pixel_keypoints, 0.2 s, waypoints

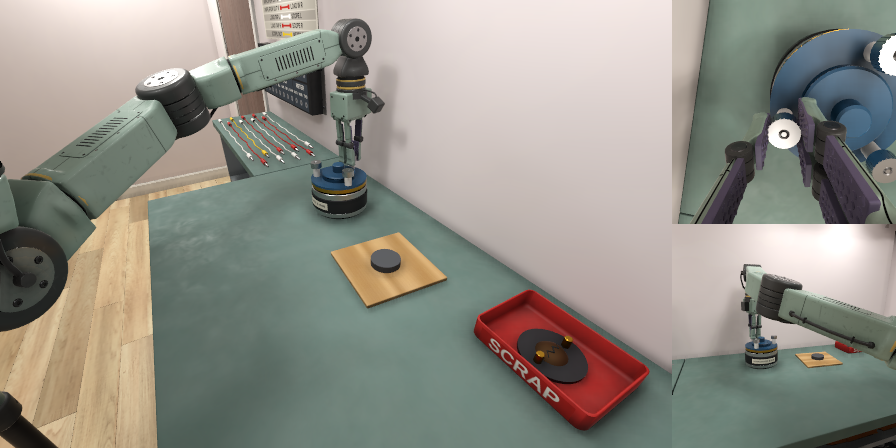R 39 -168 785, 4 84 54, -71 41 -58, 22. Base. Camera 403, -4 -84 -54

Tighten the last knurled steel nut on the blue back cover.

R514318498520393493510397504 B500500500
